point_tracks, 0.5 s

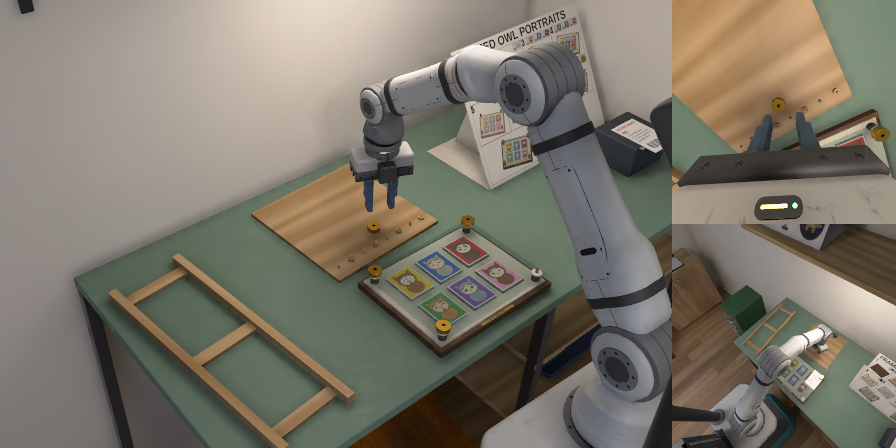R 85 -41 1573, 0 78 63, 97 -15 18, 32. Base. Camera 1032, 0 -78 -63
0: (381.2, 149.9, 1.498)
1: (365.8, 203.7, 1.569)
2: (391.9, 199.9, 1.578)
base: (0.000, 0.000, 0.000)

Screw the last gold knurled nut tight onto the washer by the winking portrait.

0: (376.0, 160.6, 1.514)
1: (361.1, 214.4, 1.582)
2: (385.8, 208.6, 1.597)
